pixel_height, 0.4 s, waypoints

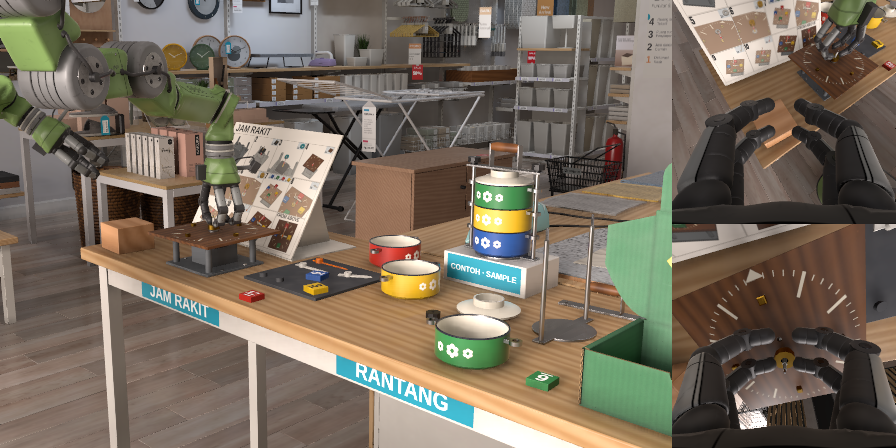R -245 379 1684, -1 100 0, 50 0 -86, 16, tips 18 -16 131, 18 16 131, -18 17 131, -18 -17 131. L -532 265 1782, 78 62 13, 17 0 -99, 21, tips 18 18 147, 18 -18 147, -18 -18 147, -18 18 147. Base. Camera 462, 0 22 98, 100 0 0

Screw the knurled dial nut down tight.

R221226081500516500499t500500499i500500500m500493497r500508497 L096165197500500500501t500500499i500500499m500500499r500500500 B500500500
